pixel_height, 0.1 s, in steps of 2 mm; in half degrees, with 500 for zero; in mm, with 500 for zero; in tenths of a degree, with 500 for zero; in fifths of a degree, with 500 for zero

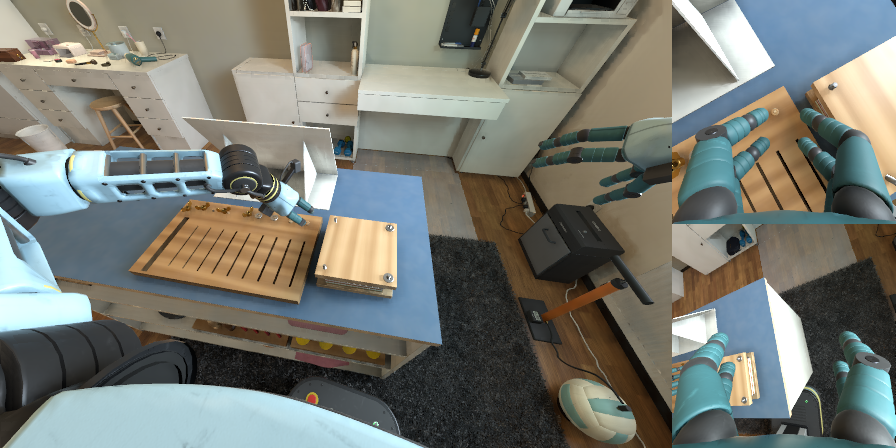R 416 238 320, -11 82 57, 87 35 -33, 112, tips 19 -66 131, 19 66 131, -19 66 131, -19 -66 131. L -97 434 410, 33 87 37, 76 -1 -65, 32, tips 18 24 131, 19 -24 131, -19 -24 131, -19 24 131. Base. Head 17 50. Camera 1330, 0 76 65, 100 0 0

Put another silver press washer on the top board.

R575171546t500501501i500500500m500500500r500500500 L281205436500478501501i500500500m500499500r500501500 B500500500
